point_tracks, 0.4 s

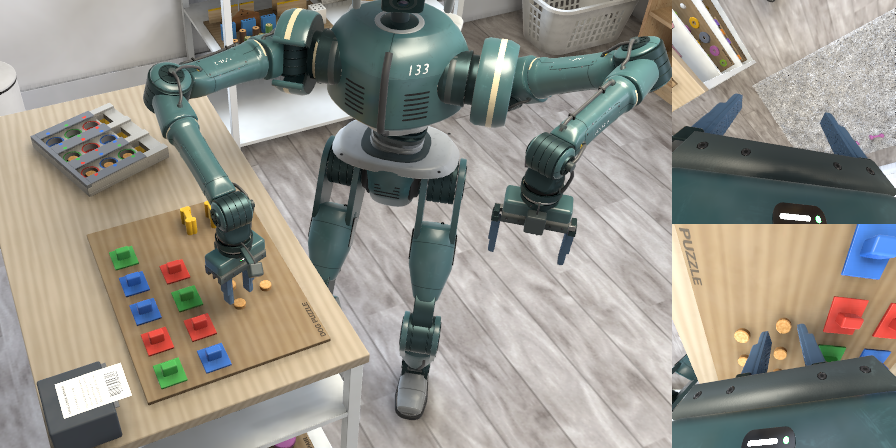R -191 131 1614, -2 74 68, -71 46 -53, 38. L 336 46 1452, -2 74 67, 97 19 -18, 110. Base. Camera 2092, 2 -74 -67
0: (233.9, 246.0, 1.533)
1: (248.7, 282.6, 1.630)
2: (225.9, 297.5, 1.599)
10: (538.6, 197.2, 1.371)
11: (563.2, 256.2, 1.441)
12: (488.8, 241.8, 1.464)
base: (0.000, 0.000, 0.000)

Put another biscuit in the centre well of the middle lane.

0: (234.3, 248.6, 1.540)
1: (249.1, 284.9, 1.636)
2: (226.4, 299.8, 1.605)
